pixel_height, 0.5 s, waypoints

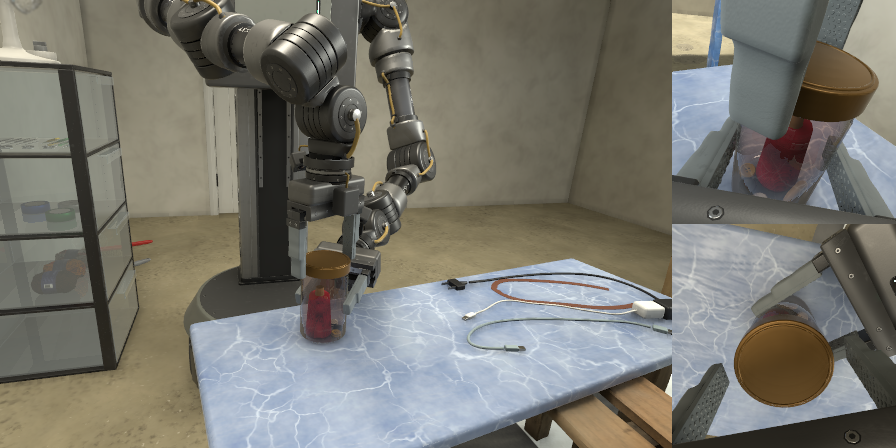R -7 228 556, 0 100 0, 68 0 74, 97. L -6 296 559, -35 25 -90, -93 0 37, 68. Camera 352, 1 30 95, 100 -4 0

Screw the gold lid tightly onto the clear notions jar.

R322242150496500493504 L329299059500500500482
